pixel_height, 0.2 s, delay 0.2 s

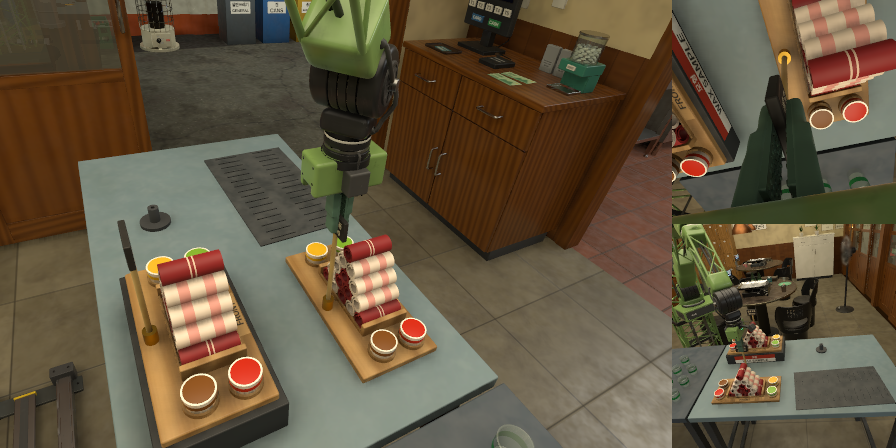R 38 405 523, 0 100 1, 88 0 47, 7. Base. Camera 595, 6 60 80, 100 -9 0

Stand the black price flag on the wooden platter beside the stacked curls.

R332235180501500499498 B500500500
